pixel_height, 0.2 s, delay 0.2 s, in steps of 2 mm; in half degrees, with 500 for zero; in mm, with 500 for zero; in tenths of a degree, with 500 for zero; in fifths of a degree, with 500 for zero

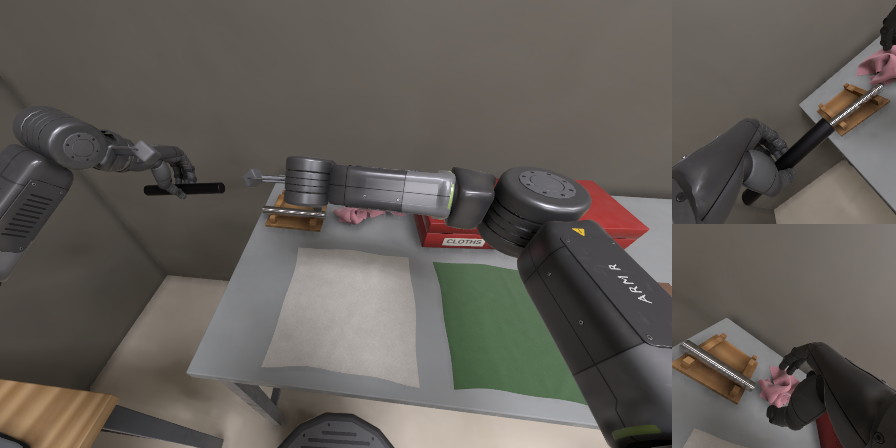R -36 376 475, 5 95 31, 12 -31 94, 55, tips 15 12 124, 24 82 126, 6 82 126, -10 40 66, -22 39 59. L -338 341 455, 3 99 13, -20 13 -97, 17, tips 15 -31 124, 20 -63 126, 4 -63 126, -13 -61 121, -27 -58 109. Base. Head 3 43. Camera 1403, 0 71 71, 100 0 0

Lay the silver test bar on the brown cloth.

R298200489506501500489t500509499i500495499m500495499r500500499l500500499 L168190535496504501485t500460480i500524490m500513494r501506498l500500499 B500500500
